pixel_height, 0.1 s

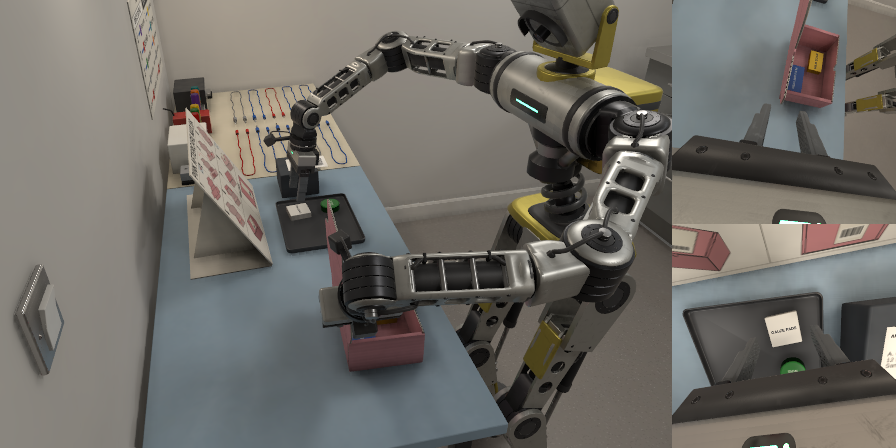R -126 712 1332, -17 98 -5, -31 0 95, 71. L 11 585 672, -7 79 61, 99 -2 14, 37. Base. Camera 789, -2 52 85, 100 3 0

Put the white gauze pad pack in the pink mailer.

R296191071500500500500 L354316204 B500500500
